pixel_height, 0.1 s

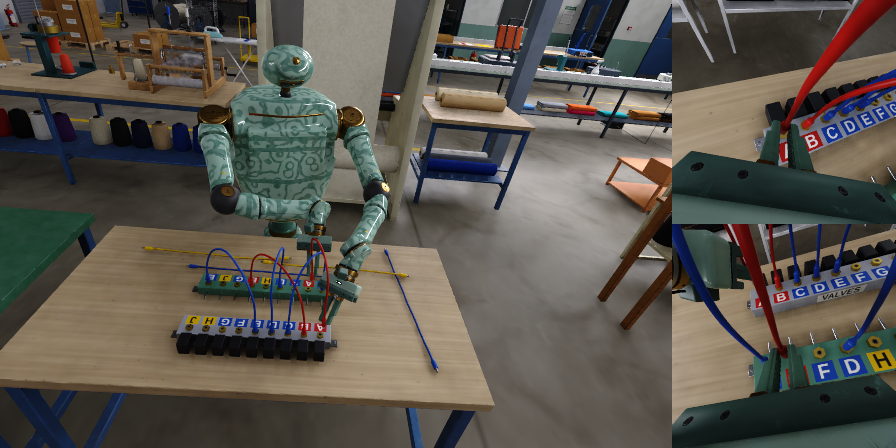R -8 772 853, 0 70 -71, -100 0 0, 12. L 40 774 672, -35 71 -61, -86 1 50, 11. Base. Camera 870, 5 56 83, 100 -9 0

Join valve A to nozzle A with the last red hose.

R308275086500500500489 L322321086500500500489 B500500500
